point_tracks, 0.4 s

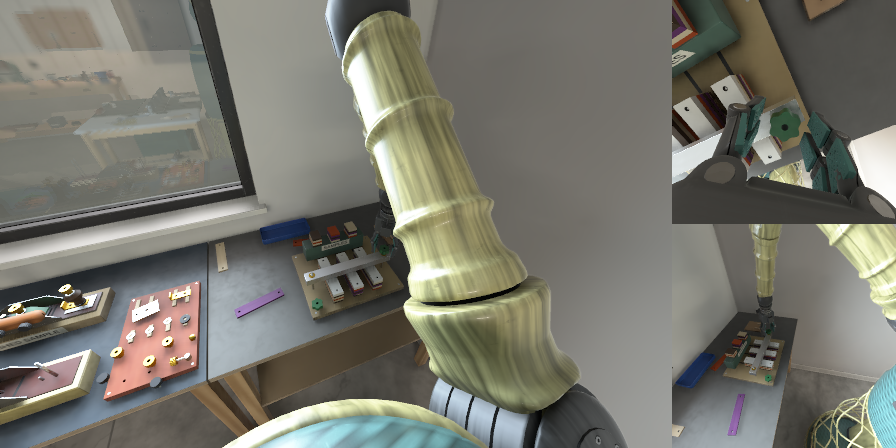R 177 85 917, 1 77 63, 93 22 -28, 58. Base. Camera 757, 0 -77 -63
0: (387.5, 220.8, 0.841)
1: (373.0, 243.6, 0.928)
2: (393.9, 248.9, 0.906)
base: (0.000, 0.000, 0.000)

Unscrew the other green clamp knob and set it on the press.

0: (388.1, 221.0, 0.841)
1: (373.5, 243.8, 0.928)
2: (394.5, 249.1, 0.906)
